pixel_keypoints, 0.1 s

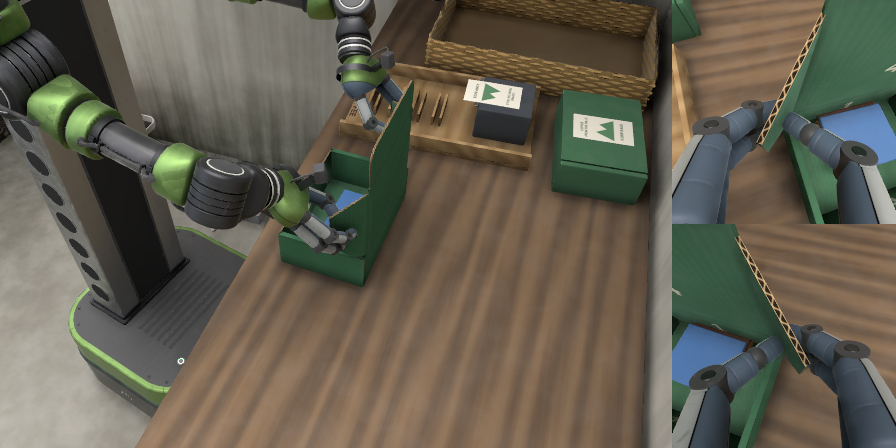R 12 14 957, 73 47 49, -1 73 -68, 0, tips 0 -9 144, 12 4 145, -12 12 146. L 110 -170 1122, 56 81 18, -67 56 -48, 0, tips 0 7 143, 12 -7 144, -12 -12 146. Base. Camera 1687, 0 -67 -74

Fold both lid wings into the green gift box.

R447435526507496510504509511t500507497i500492496m500490496 L510287490551368496556359498t500495498i500505498m500511496 B500500500
